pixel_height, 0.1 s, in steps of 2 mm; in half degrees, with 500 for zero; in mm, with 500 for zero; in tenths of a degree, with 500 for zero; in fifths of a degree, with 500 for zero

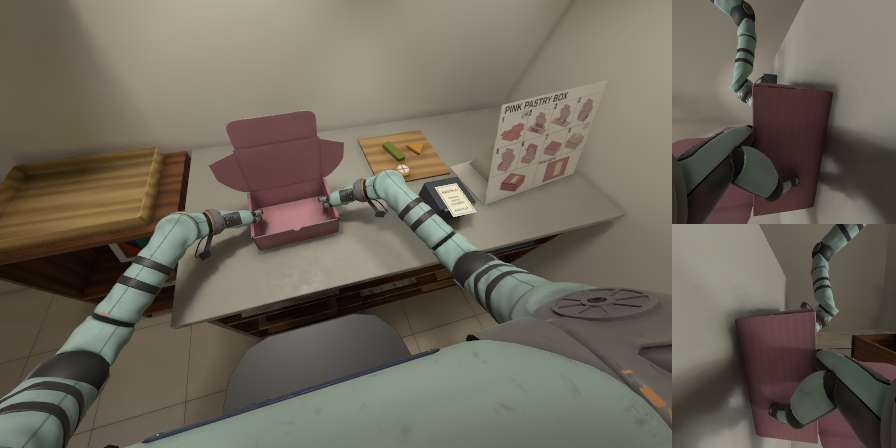R -11 561 438, -41 76 50, -89 -21 -41, 11, tips 9 27 104, 18 50 105, 3 52 104. L -233 559 376, 6 75 66, -97 20 -14, 4, tips 13 -31 103, 18 -48 104, 4 -47 105. Base. Head -14 53. Camera 1398, 2 85 53, 100 -2 0

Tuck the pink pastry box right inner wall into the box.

R328202413504499501501t501502500i500502500m500500500 L253216419501501500496t503473485i500507497m500519487 B500500500
